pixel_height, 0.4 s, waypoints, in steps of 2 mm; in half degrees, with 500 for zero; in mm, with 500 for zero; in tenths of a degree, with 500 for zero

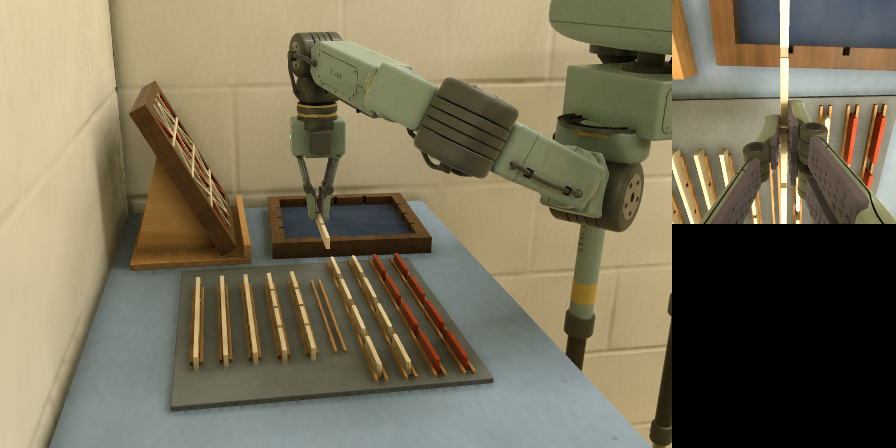R -28 357 1131, 0 100 0, 99 0 14, 5. Base. Camera 1281, 0 32 95, 100 0 0

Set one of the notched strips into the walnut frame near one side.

R311191452500502500495 B500500500
